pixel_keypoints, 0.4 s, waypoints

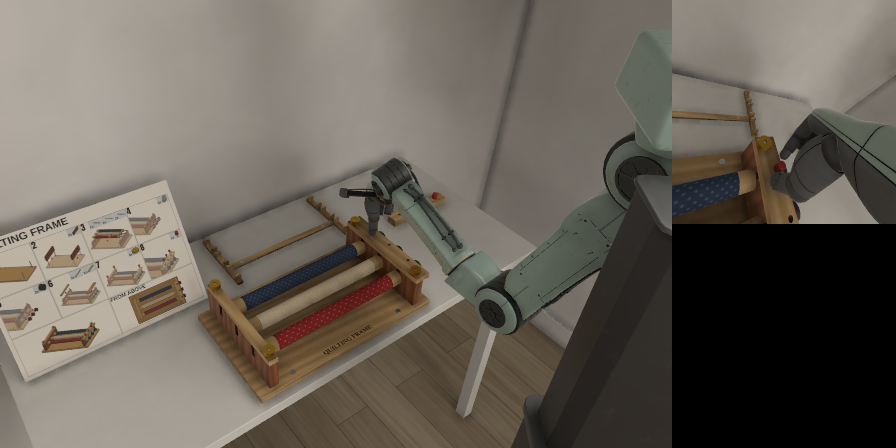R 92 0 1469, -6 76 64, 7 -64 77, 13, tips 19 35 148, 20 80 150, 8 54 77, -13 50 71. Base. Camera 1871, 4 -77 -63

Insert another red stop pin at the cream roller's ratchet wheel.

R540439499535505497535489501t501497500i499501500m499499512r500499508
